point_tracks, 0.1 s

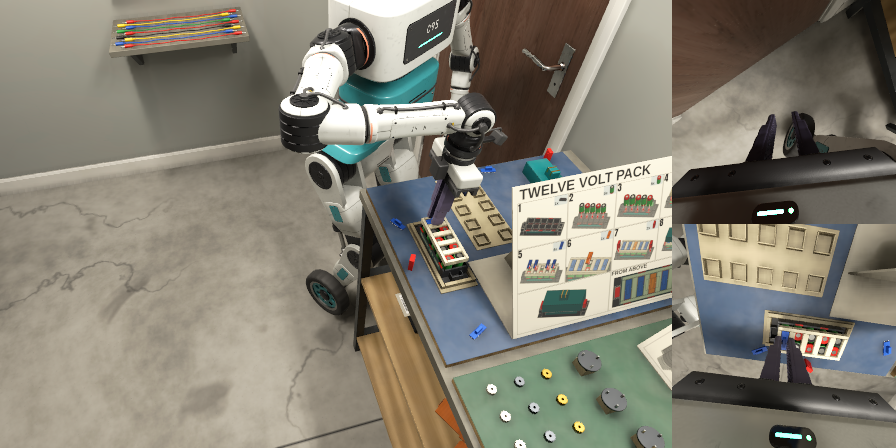R 219 -18 994, -10 68 72, 25 72 -64, 11. L 418 -121 1864, 0 67 74, -13 73 -67, 30. Base. Camera 1672, 0 -67 -74
0: (450.7, 173.2, 0.907)
1: (432.1, 210.0, 1.004)
2: (437.7, 220.0, 0.984)
10: (441.9, 171.5, 1.775)
11: (436.9, 197.8, 1.848)
12: (436.7, 189.5, 1.881)
base: (0.000, 0.000, 0.000)

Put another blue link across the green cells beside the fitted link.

0: (454.1, 164.1, 0.897)
1: (435.1, 202.1, 0.994)
2: (440.8, 212.0, 0.974)
